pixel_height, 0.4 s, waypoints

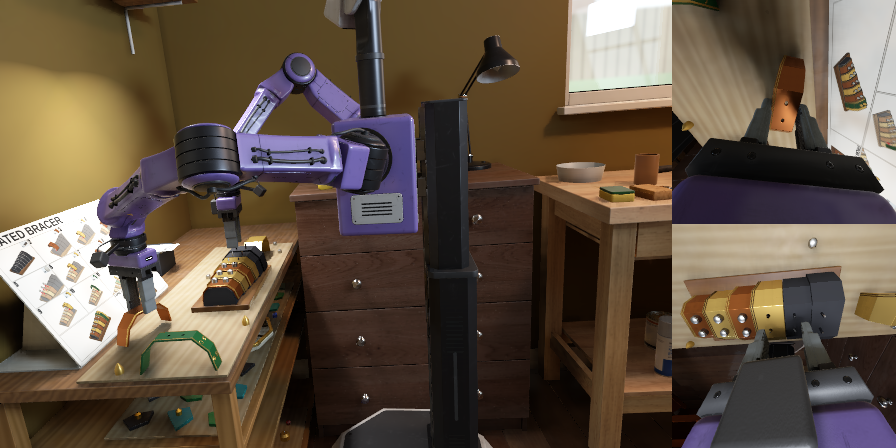R -299 313 1192, -1 100 0, -6 0 100, 49. L -445 366 912, 0 100 0, -91 0 42, 35. Base. Camera 444, -2 24 97, 100 8 0

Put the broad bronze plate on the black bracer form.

R246230131500454499477 L154272133500519500499 B500500500
